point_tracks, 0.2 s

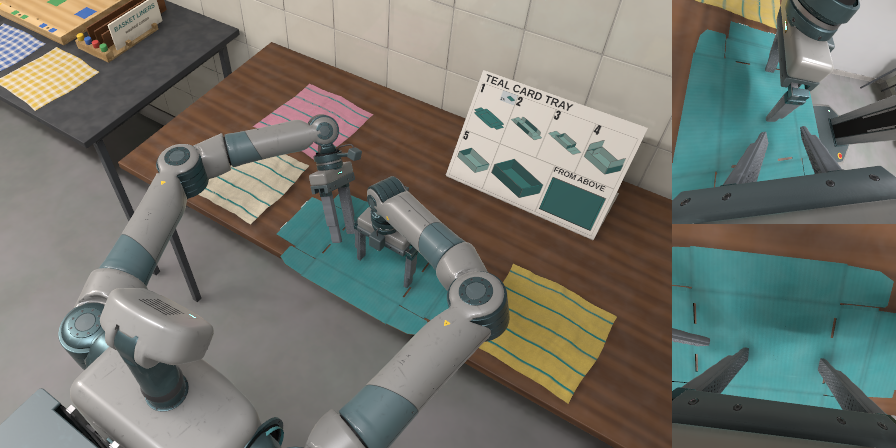R 119 107 1524, 4 64 77, 79 45 -42, 128. L 19 23 1532, 20 95 24, -51 31 -80, 60. Base. Camera 1257, -4 -64 -77
0: (384.6, 236.0, 1.432)
1: (359.1, 252.4, 1.554)
2: (408.6, 281.3, 1.493)
10: (333.1, 185.2, 1.503)
11: (334.4, 237.4, 1.500)
12: (350.8, 227.1, 1.564)
base: (0.000, 0.000, 0.000)

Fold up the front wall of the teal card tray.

0: (384.7, 236.2, 1.433)
1: (359.3, 252.6, 1.555)
2: (408.8, 281.6, 1.494)
10: (330.6, 186.9, 1.498)
11: (332.3, 239.3, 1.499)
12: (348.9, 227.8, 1.562)
